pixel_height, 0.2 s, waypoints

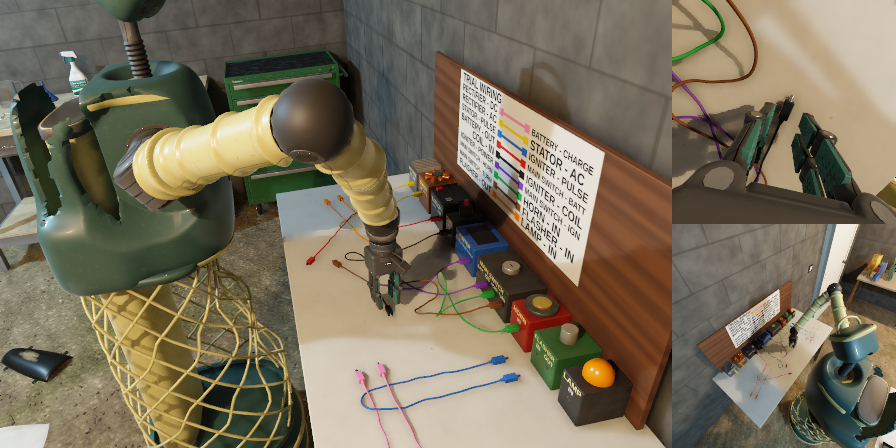R 55 806 984, 0 100 0, -94 0 -33, 34. Base. Camera 850, -4 51 86, 100 9 0

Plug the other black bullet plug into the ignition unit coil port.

R385295042500501500500 B500500500
